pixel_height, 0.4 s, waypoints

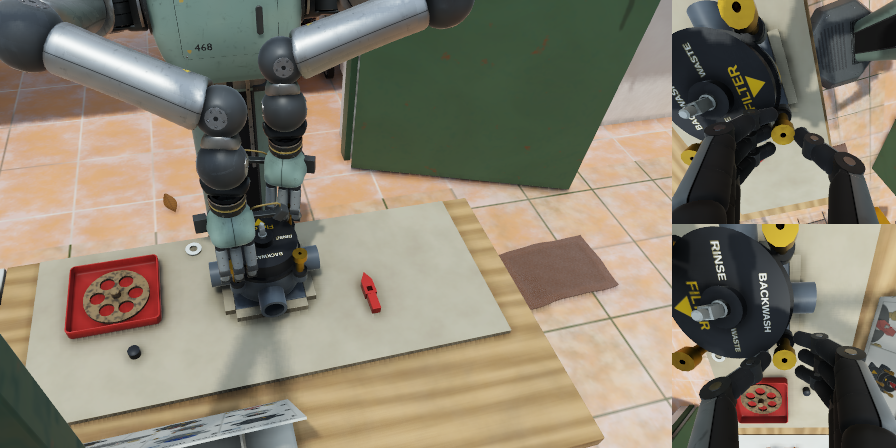R -145 774 621, -1 100 1, 30 1 -95, 31, tips 0 -24 145, 23 20 147, 0 24 148, -23 19 147. L -61 773 766, 0 100 2, 12 -2 99, 23, tips 0 20 145, 23 -16 146, 0 -20 147, -23 -16 146. Base. Camera 930, 3 73 68, 100 -4 0

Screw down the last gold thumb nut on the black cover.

R234261156501409499508t500496500i500507500m500504500r500507500 L287205157499592501484t500486495i500505498m500512497r500505498 B499500500
